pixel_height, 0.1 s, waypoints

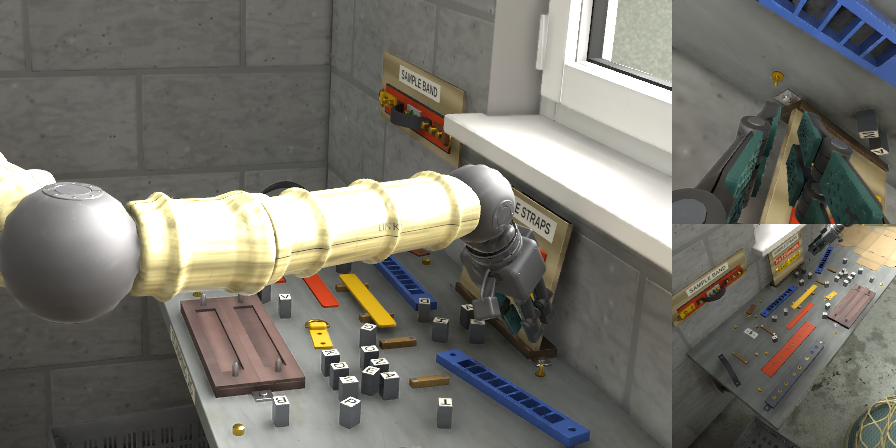R 262 529 1234, 41 78 47, -73 -3 68, 18. Camera 612, 1 32 95, 100 -4 0

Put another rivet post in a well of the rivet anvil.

R536326072499500501500
